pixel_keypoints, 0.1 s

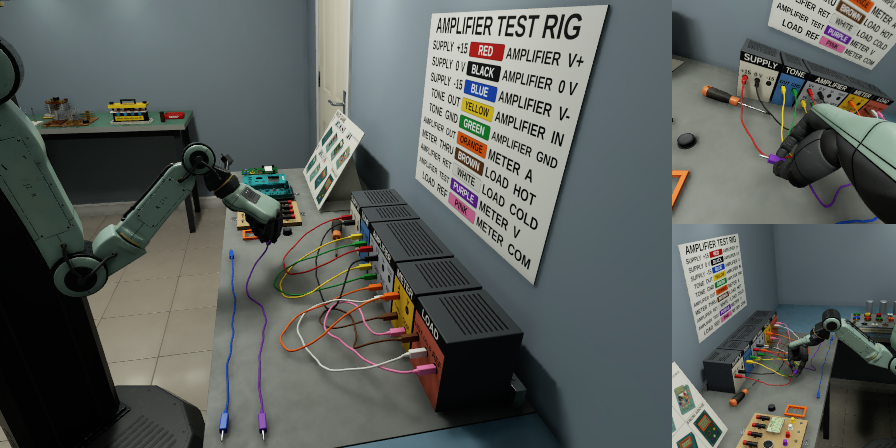R -175 35 1048, 3 78 63, 97 12 -20, 0, tips 19 45 148, 24 69 151, 8 53 77, -13 51 68. Base. Camera 576, 1 -90 -44

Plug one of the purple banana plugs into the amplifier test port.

R431459461435517465445520459t503518494i502481493m500500500r500501500 B500500500
